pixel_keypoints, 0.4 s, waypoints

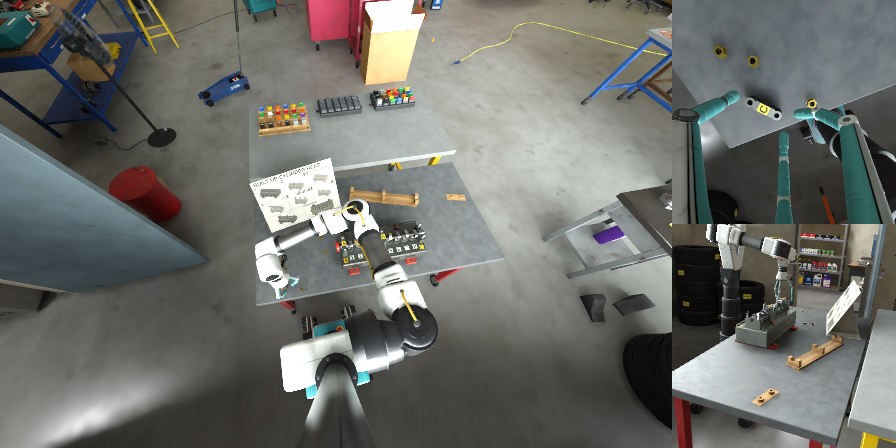R -228 287 1037, 1 46 89, 73 60 -32, 74, tips 0 -81 200, 21 12 200, -21 12 200. Base. Camera 1131, 0 -46 -89

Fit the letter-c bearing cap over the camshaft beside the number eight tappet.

R442585513441586509454602514t500500499i499500500m501499500 B500499500
